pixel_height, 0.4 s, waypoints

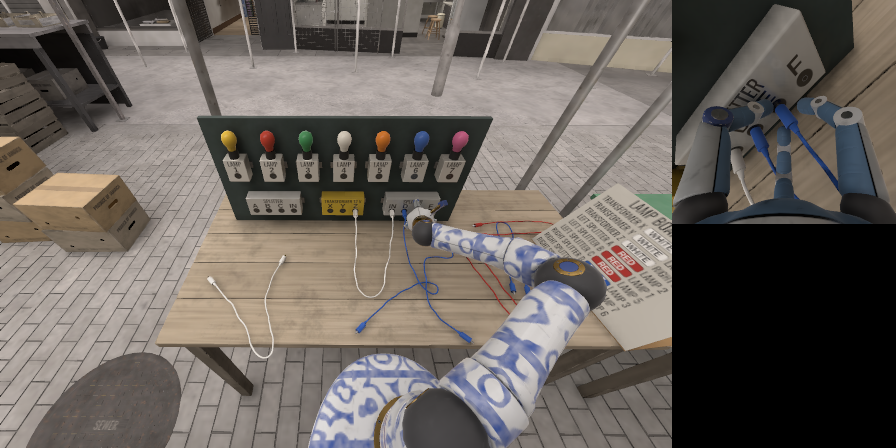R 308 668 701, 22 50 84, 24 80 -55, 34, tips 0 -23 145, 22 13 146, -23 13 147. Base. Head 0 46. Camera 775, 0 72 70, 100 0 0

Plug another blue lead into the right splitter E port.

R418216098523491499504t500495503i500499500m498502501 B500500500
